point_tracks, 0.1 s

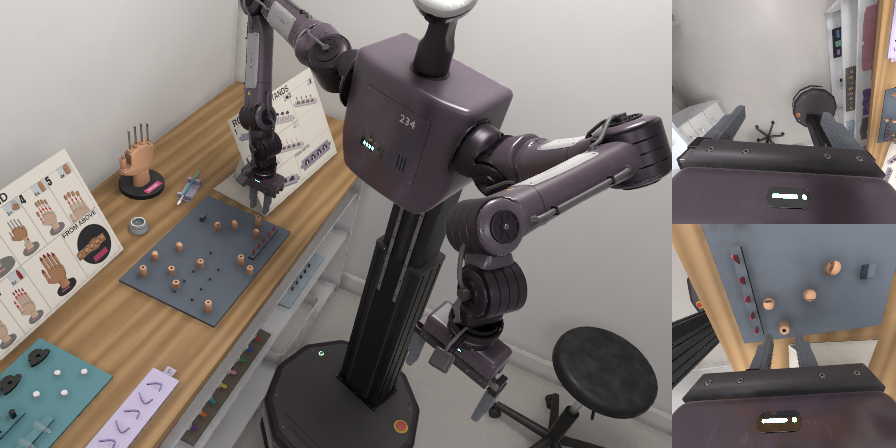R -212 -49 1727, -15 73 67, -87 -42 26, 30. L 158 230 898, -15 73 66, -71 -55 44, 110. Base. Camera 2064, 15 -73 -66
0: (261.9, 171.4, 1.647)
1: (266.4, 209.0, 1.721)
2: (251.1, 201.5, 1.734)
10: (469.3, 331.2, 0.818)
11: (410.2, 353.4, 0.926)
12: (481.1, 413.1, 0.869)
base: (0.000, 0.000, 0.000)

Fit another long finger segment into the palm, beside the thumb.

0: (261.8, 173.0, 1.651)
1: (266.2, 210.5, 1.725)
2: (251.1, 203.1, 1.738)
10: (469.7, 331.0, 0.818)
11: (410.4, 353.3, 0.926)
12: (481.4, 413.0, 0.869)
